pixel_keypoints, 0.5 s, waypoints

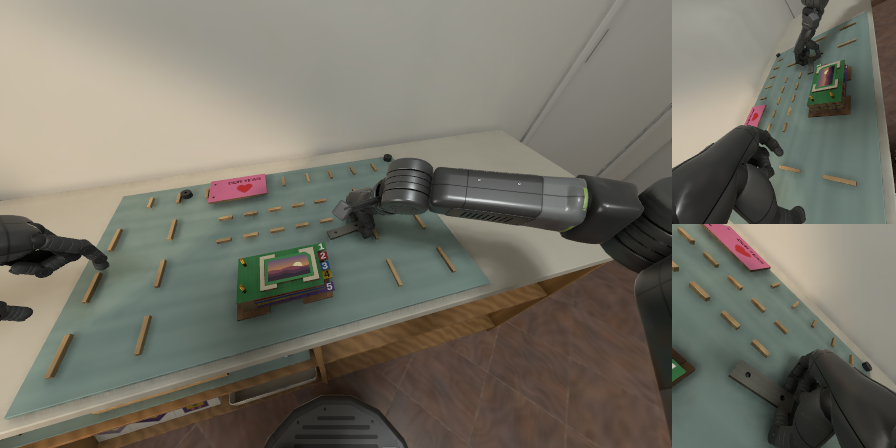R 53 7 548, 0 66 75, -40 -68 61, 11, tips 17 27 106, 18 64 108, 6 43 74, -10 40 66, -22 39 59. L -359 82 294, 0 66 75, -58 61 -54, 46, tips 14 -5 123, 15 -89 123, 7 -44 74, -10 -40 66, -21 -39 59. Base. Head 0 36. Camera 421, 0 -66 -75

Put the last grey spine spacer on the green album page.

R525446501523508507519498494t501506498i501494498m500500494r500500495l501501495 L124502502193624495259563505t500500500m500500500r500500500l500500500 B501500500 E500498
